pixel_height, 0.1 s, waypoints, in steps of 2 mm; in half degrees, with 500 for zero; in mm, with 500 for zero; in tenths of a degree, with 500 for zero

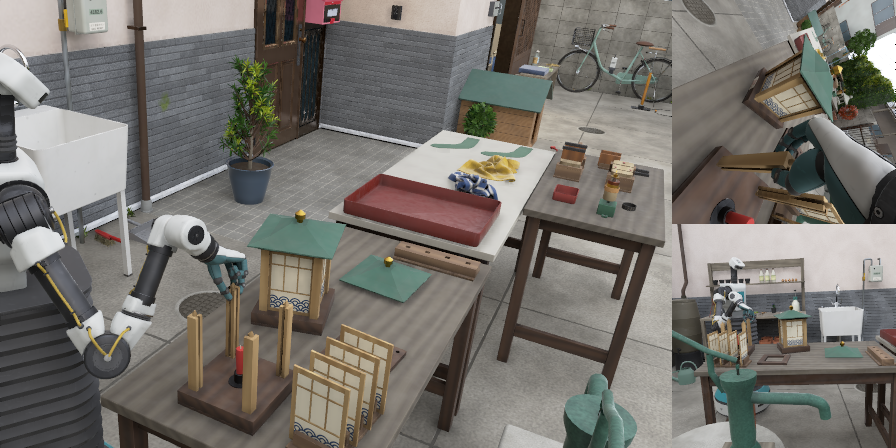R -190 791 1333, 33 93 -14, 40 0 92, 19, tips 15 30 125, 24 64 125, 6 63 126, -10 38 59, -21 40 54. Base. Camera 1758, 3 40 91, 100 -8 0

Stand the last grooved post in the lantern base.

R231291484500500500508t500495500i500505500m500506500r500500501l500500500 B500500500
